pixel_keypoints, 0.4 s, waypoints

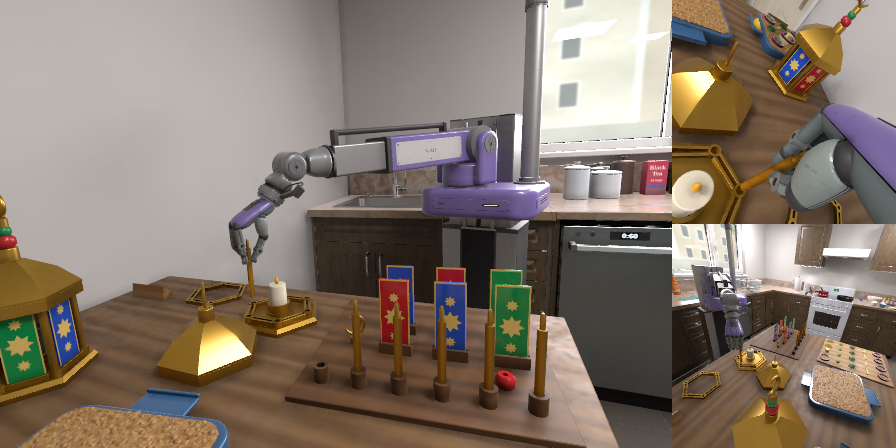R -194 76 816, 3 98 18, -88 11 -46, 0, tips 15 40 121, 21 61 123, 4 51 122, -12 51 120, -28 54 107. Base. Camera 1200, -6 -98 -19

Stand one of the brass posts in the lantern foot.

R411476502417553500412555504t503510496i500491498m500500500r500501500l500501500 B500500500
